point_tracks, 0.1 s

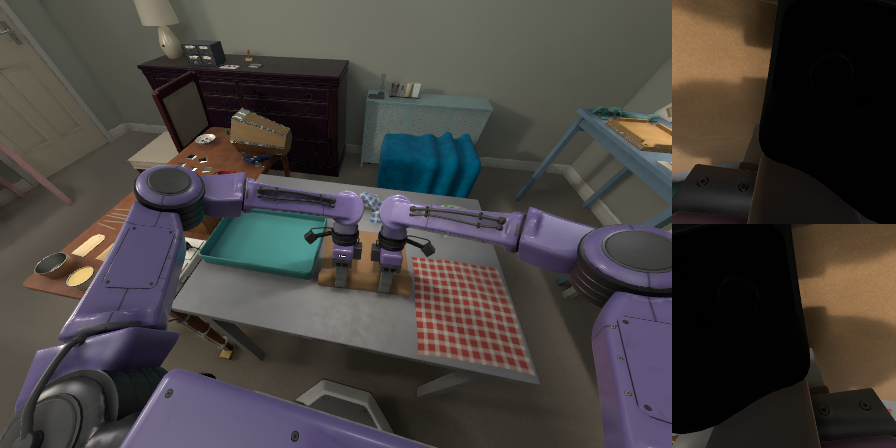R 131 162 613, -5 89 45, 12 -44 89, 25. L 15 151 623, -5 89 45, -12 44 -89, 25. Base. Camera 589, 0 -66 -75
0: (389.9, 244.9, 0.559)
1: (383.5, 287.8, 0.593)
2: (382.4, 276.7, 0.633)
10: (343.5, 240.2, 0.570)
11: (339.7, 282.8, 0.603)
12: (341.3, 272.0, 0.644)
base: (0.000, 0.000, 0.000)

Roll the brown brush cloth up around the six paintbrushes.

0: (389.6, 241.5, 0.573)
1: (383.8, 286.5, 0.591)
2: (382.6, 277.6, 0.632)
10: (344.8, 236.3, 0.585)
11: (340.2, 280.5, 0.603)
12: (341.8, 272.4, 0.643)
